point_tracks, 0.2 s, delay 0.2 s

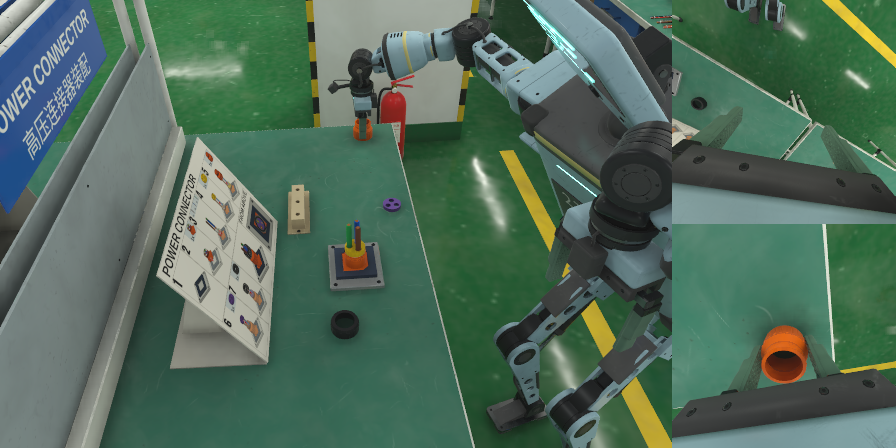R 79 -290 1647, 4 77 64, -5 -64 77, 57. L 311 99 664, 3 75 66, 38 60 -70, 110. Base. Camera 898, -3 -75 -66
0: (360.6, 92.2, 1.570)
1: (361.9, 134.8, 1.617)
2: (359.8, 122.1, 1.676)
10: (617.5, 231.5, 0.584)
11: (626.9, 343.1, 0.618)
12: (551.9, 268.3, 0.709)
base: (0.000, 0.000, 0.000)

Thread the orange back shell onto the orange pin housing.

0: (360.5, 91.7, 1.562)
1: (362.2, 133.8, 1.612)
2: (359.5, 122.4, 1.665)
10: (617.2, 231.5, 0.584)
11: (626.7, 343.1, 0.618)
12: (551.7, 268.3, 0.709)
